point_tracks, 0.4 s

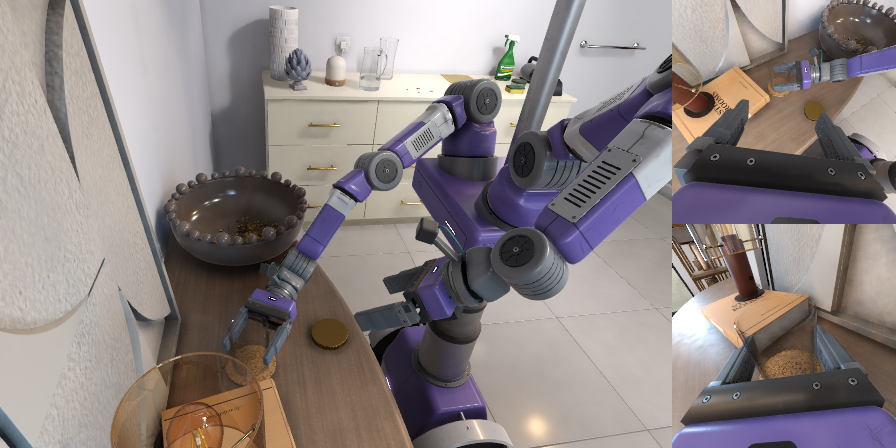R -171 242 812, -36 64 -67, -93 -25 26, 78. L 67 117 636, -74 31 60, 48 -38 79, 94. Camera 725, 7 -83 -56
0: (275.3, 300.4, 0.893)
1: (269.4, 356.5, 0.799)
2: (225.0, 339.8, 0.825)
10: (450.7, 282.6, 0.564)
11: (393.3, 282.0, 0.681)
12: (363.2, 321.7, 0.591)

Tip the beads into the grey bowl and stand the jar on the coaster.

0: (275.6, 302.6, 0.896)
1: (273.4, 359.9, 0.800)
2: (222.0, 340.3, 0.830)
10: (451.0, 282.5, 0.564)
11: (393.5, 282.0, 0.681)
12: (363.4, 321.5, 0.591)
